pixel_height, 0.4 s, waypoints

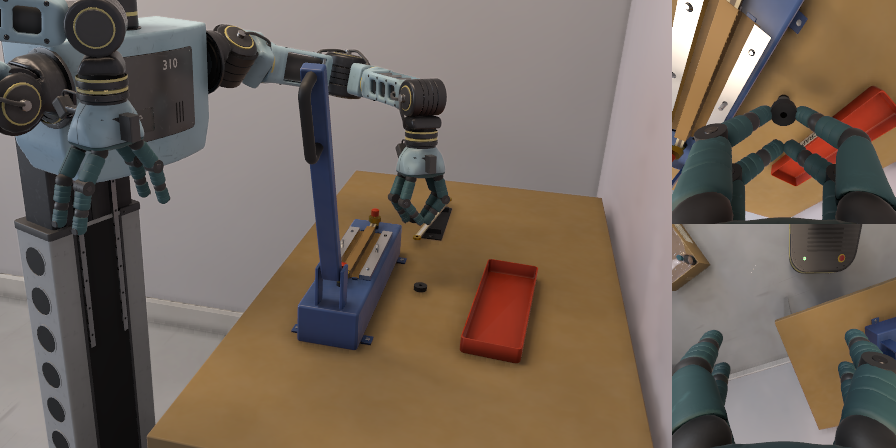R -269 336 854, 0 100 0, 57 0 82, 112, tips 19 -66 131, 19 66 131, -19 66 131, -19 -66 131. L 170 502 1258, 3 99 -12, 94 1 34, 19, tips 18 17 131, 19 -18 131, -19 -7 127, -19 7 127. Base. Camera 640, 1 38 92, 100 -3 0

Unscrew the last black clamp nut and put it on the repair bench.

R112204305 L426249064500569499485t501490496i498517493m500504498r500495498
